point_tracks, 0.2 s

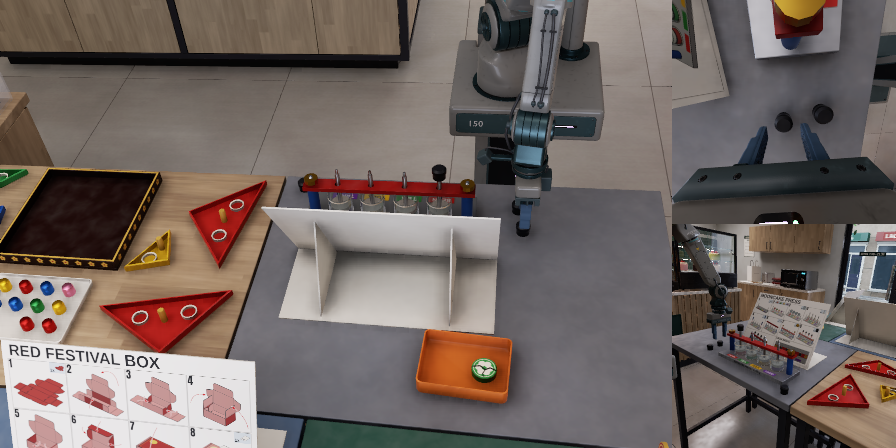R 391 -22 1619, 10 71 69, 17 -70 69, 46. Base. Camera 1202, -10 -71 -69
0: (527.8, 168.5, 1.535)
1: (523.8, 223.8, 1.596)
2: (523.8, 201.6, 1.642)
base: (0.000, 0.000, 0.000)

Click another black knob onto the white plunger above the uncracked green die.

0: (527.5, 170.6, 1.539)
1: (523.6, 225.7, 1.599)
2: (523.6, 203.5, 1.645)
